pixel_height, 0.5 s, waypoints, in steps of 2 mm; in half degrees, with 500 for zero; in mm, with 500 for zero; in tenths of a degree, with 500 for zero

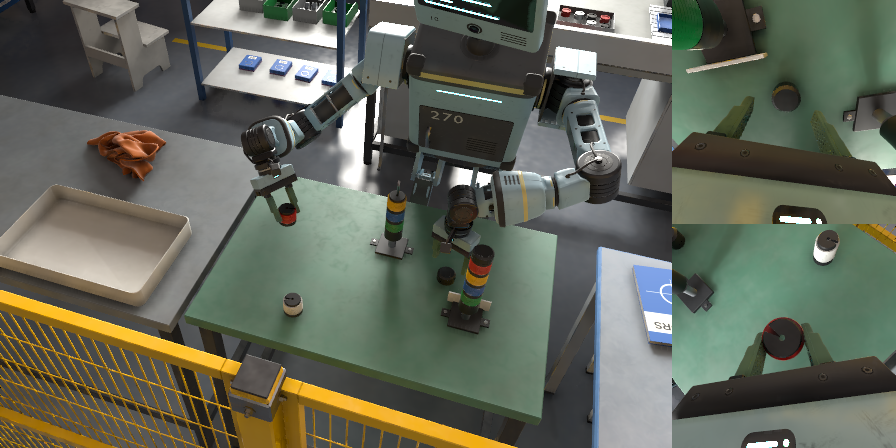R -122 1133 1140, 35 81 -47, -79 -1 -61, 47. L 310 1186 1017, 1 100 -1, -75 1 66, 78. Base. Camera 2063, 1 72 70, 100 -1 0

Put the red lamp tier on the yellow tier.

R331196502501422500488 L449260439
